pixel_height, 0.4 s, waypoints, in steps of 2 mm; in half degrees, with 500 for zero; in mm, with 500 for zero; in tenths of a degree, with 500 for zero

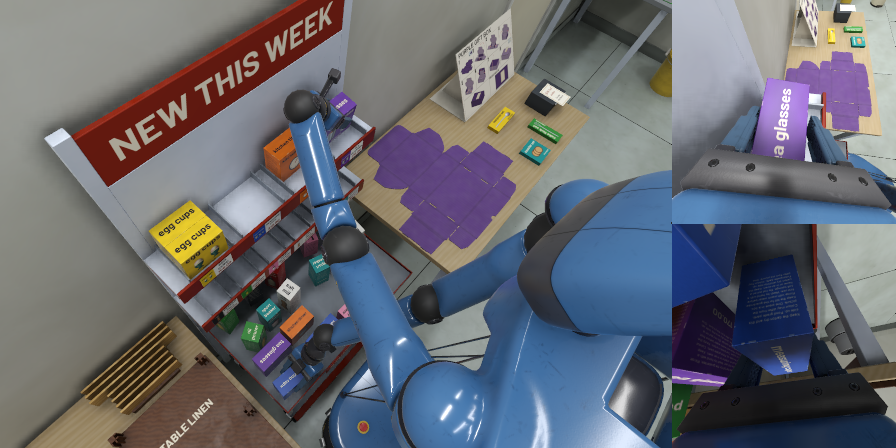R -41 1406 218, -43 82 -38, 66 0 -75, 60. L 58 845 801, 38 69 61, 73 17 -66, 66. Base. Camera 2160, 6 87 48, 100 -7 0

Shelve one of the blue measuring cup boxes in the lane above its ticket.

R291377379500500500497 L335112658500500500507 B500500500
